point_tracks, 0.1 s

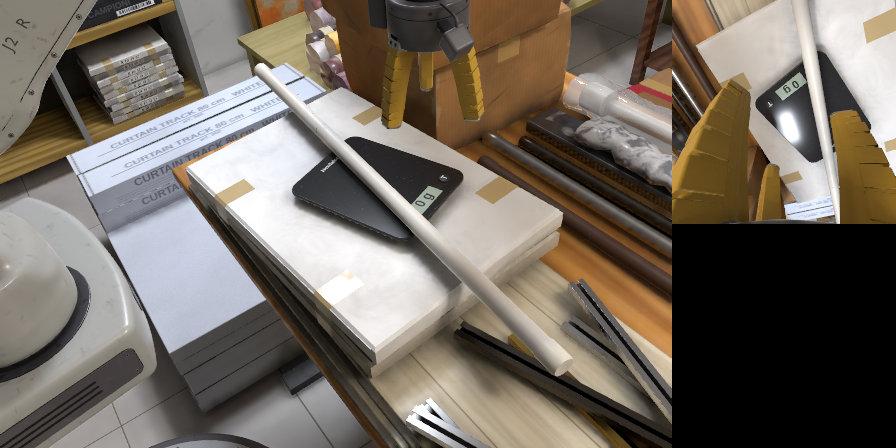R 114 -139 725, 13 72 68, -87 41 -27, 81. Camera 664, -13 -72 -68
0: (426.8, 12.1, 0.643)
1: (463.2, 92.9, 0.738)
2: (394.0, 122.9, 0.711)

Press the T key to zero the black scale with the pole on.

done
